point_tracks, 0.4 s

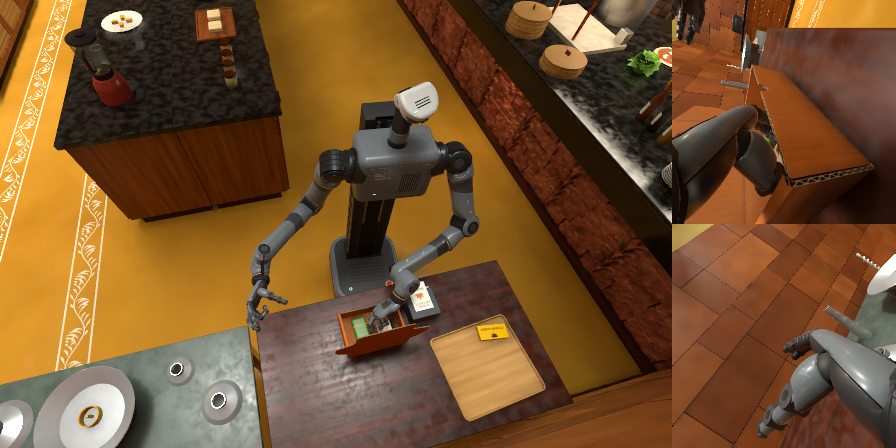R -218 299 1161, 72 51 -47, -69 57 -45, 96, tips 17 -13 122, 29 106 123, 6 107 125, -13 40 67. L 189 409 1387, 12 91 40, 97 -19 14, 66, tips 16 -5 124, 27 -87 125, 6 -88 125, -13 -41 60. Base. Camera 1419, 2 -52 -85
0: (247.8, 291.1, 1.217)
1: (282.8, 301.0, 1.186)
2: (255.8, 324.9, 1.135)
3: (0.017, -0.013, 0.122)
4: (0.029, 0.106, 0.123)
5: (0.006, 0.107, 0.125)
6: (-0.013, 0.040, 0.067)
10: (380.4, 301.0, 1.338)
11: (392.7, 323.1, 1.392)
12: (372.1, 328.1, 1.381)
13: (0.016, -0.005, 0.124)
14: (0.027, -0.087, 0.125)
15: (0.006, -0.088, 0.125)
16: (-0.013, -0.041, 0.060)
base: (0.000, 0.000, 0.000)

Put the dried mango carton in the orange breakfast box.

0: (247.8, 291.2, 1.217)
1: (282.8, 301.1, 1.187)
2: (255.8, 324.9, 1.135)
10: (381.6, 296.0, 1.305)
11: (393.9, 318.9, 1.359)
12: (373.4, 323.9, 1.347)
13: (0.016, -0.007, 0.124)
15: (0.006, -0.087, 0.125)
16: (-0.013, -0.040, 0.065)
